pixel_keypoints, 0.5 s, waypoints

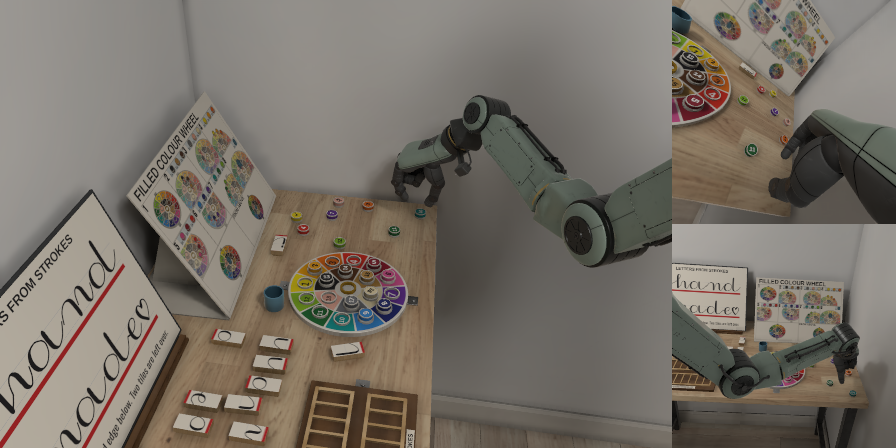R 177 -59 1326, 6 70 71, -91 -26 33, 20, tips 19 28 148, 20 84 150, 8 52 90, -14 48 79. Base. Camera 815, 2 -81 -59

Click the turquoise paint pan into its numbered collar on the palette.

R586400550594465546574457547t499499501i500500500m500500500r500500499 B500500500
